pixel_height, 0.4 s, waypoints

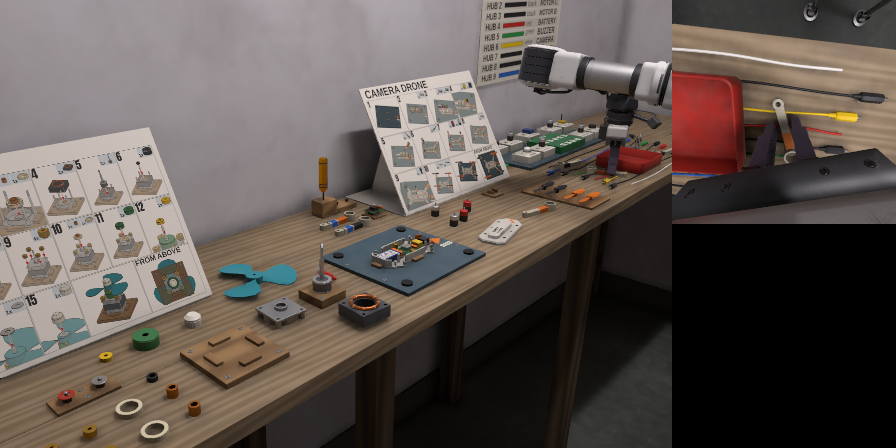R 731 483 1648, 0 100 0, -44 0 -90, 22. Base. Camera 504, 0 36 93, 100 0 0

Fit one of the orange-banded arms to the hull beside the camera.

R611169015500500500486 B500500500
